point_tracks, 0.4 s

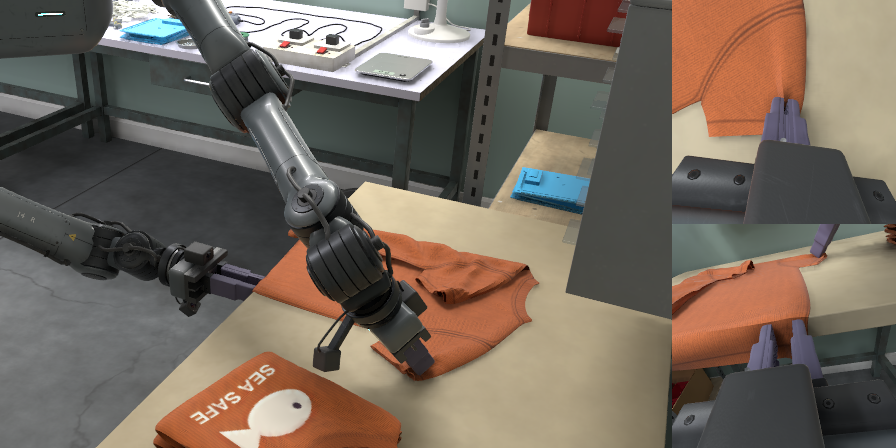R -127 99 1136, 91 22 -34, -41 42 -81, 18. L 106 173 947, 46 62 63, 47 43 -77, 2. Base. Camera 1366, 4 -88 -47
0: (186.2, 268.2, 1.177)
1: (258.3, 281.5, 1.152)
2: (245.9, 293.6, 1.121)
10: (377.8, 306.6, 0.872)
11: (422.9, 363.5, 0.939)
12: (413.1, 353.5, 0.956)
base: (0.000, 0.000, 0.000)

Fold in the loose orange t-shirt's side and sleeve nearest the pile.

0: (189.2, 266.8, 1.179)
1: (260.0, 281.3, 1.150)
2: (250.3, 290.8, 1.126)
10: (377.7, 307.7, 0.873)
11: (422.1, 363.9, 0.941)
12: (413.4, 355.0, 0.956)
